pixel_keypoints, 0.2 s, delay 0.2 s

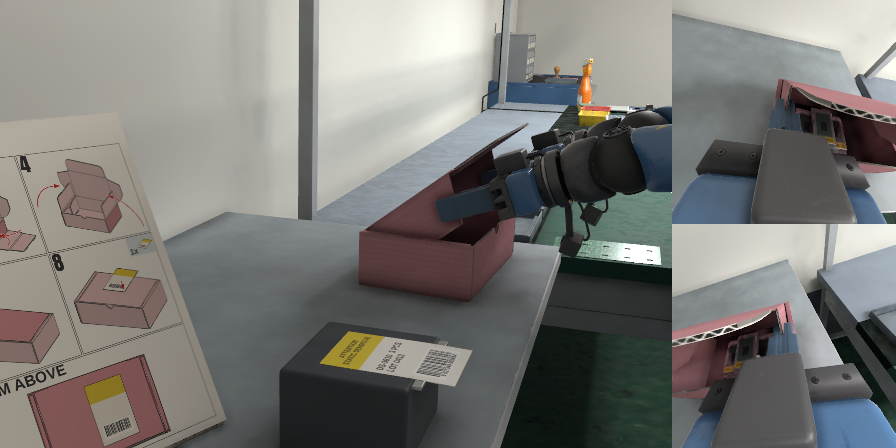R 234 -66 1231, -84 23 49, 46 -18 87, 2. L 144 -20 1046, -86 24 46, 40 -25 88, 3. Base. Camera 358, 2 -97 -25

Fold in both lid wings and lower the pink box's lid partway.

R734421502652444499657440503 L705463500616483502610490498
